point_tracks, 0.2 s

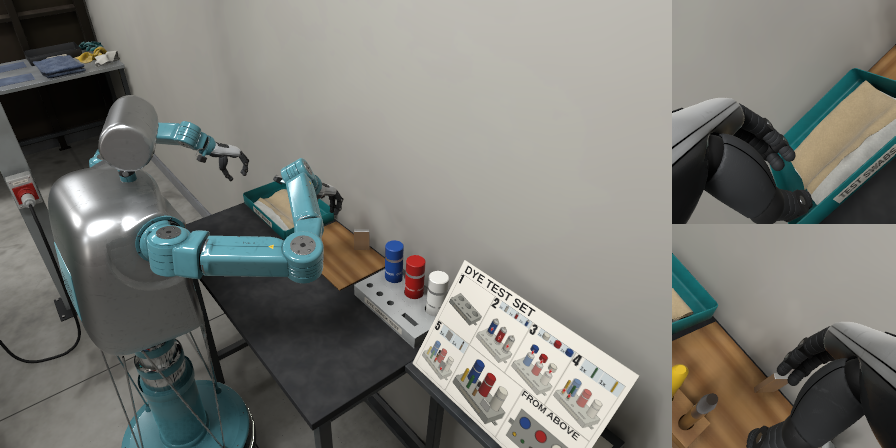R -35 -27 1529, 2 80 59, 70 -44 56, 60, tips 16 9 125, 21 85 126, 4 84 126. L -339 -169 1744, 16 76 62, -84 44 -32, 33, tips 15 -23 124, 21 -71 125, 4 -71 125. Base. Camera 1038, -4 -82 -57
0: (321.8, 179.9, 1.458)
1: (313.7, 219.8, 1.507)
2: (332.8, 208.4, 1.552)
3: (0.016, 0.009, 0.125)
4: (0.021, 0.085, 0.126)
5: (0.004, 0.084, 0.126)
10: (225.8, 143.4, 1.669)
11: (229.1, 176.7, 1.736)
12: (243.0, 170.5, 1.753)
13: (0.015, -0.023, 0.124)
14: (0.021, -0.071, 0.125)
15: (0.004, -0.071, 0.125)
base: (0.000, 0.000, 0.000)

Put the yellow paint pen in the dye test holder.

0: (311.7, 177.1, 1.484)
1: (304.6, 217.0, 1.529)
2: (322.7, 205.6, 1.577)
4: (0.021, 0.084, 0.126)
10: (225.8, 143.4, 1.669)
11: (229.1, 176.7, 1.736)
12: (243.0, 170.4, 1.753)
14: (0.021, -0.070, 0.125)
